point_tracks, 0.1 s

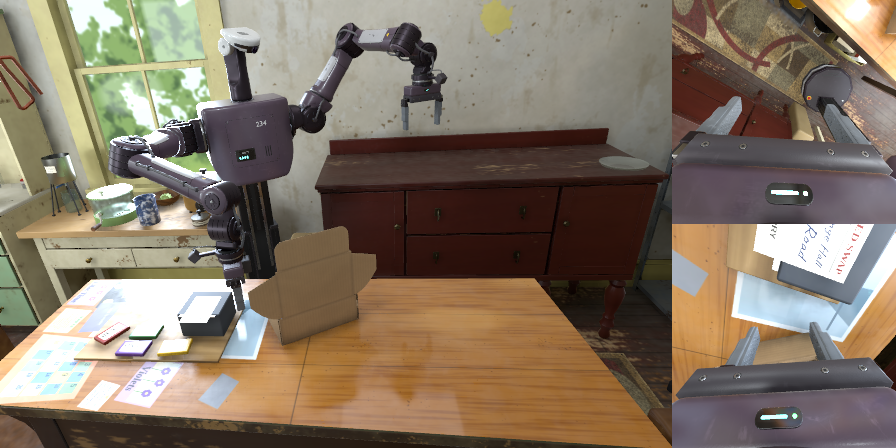R -258 197 1095, 7 90 43, -29 -39 87, 66. L 279 -327 1336, 7 90 43, -92 23 -33, 110. Base. Camera 743, -7 -90 -42
0: (230.3, 257.8, 1.044)
1: (239.8, 305.8, 1.057)
2: (237.0, 288.2, 1.132)
10: (421.4, 83.8, 1.284)
11: (403.4, 125.4, 1.314)
12: (437.3, 119.5, 1.357)
base: (0.000, 0.000, 0.000)

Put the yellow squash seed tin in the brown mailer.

0: (209.7, 262.1, 1.032)
1: (218.8, 310.8, 1.045)
2: (219.0, 292.3, 1.121)
10: (421.4, 83.9, 1.285)
11: (403.5, 125.4, 1.314)
12: (437.3, 119.5, 1.357)
